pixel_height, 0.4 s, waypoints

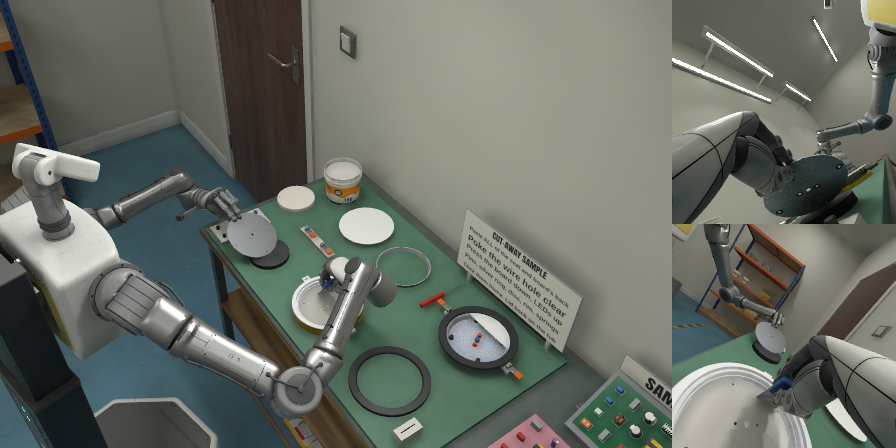R -19 1319 1239, -27 90 35, -52 -44 73, 3, tips 17 41 134, 26 60 135, 7 60 134, -11 46 60. L -306 1303 1503, 75 29 -59, -23 96 18, 0, tips 17 -40 133, 25 -52 135, 7 -52 134, -11 -47 60. Base. Camera 1402, 0 66 75, 100 0 0

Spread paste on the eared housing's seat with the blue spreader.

R340298081500500500497t502546472i493473485m498478487r500500500 L234217099t497455473i493523488m498518488r500500500 B500500500
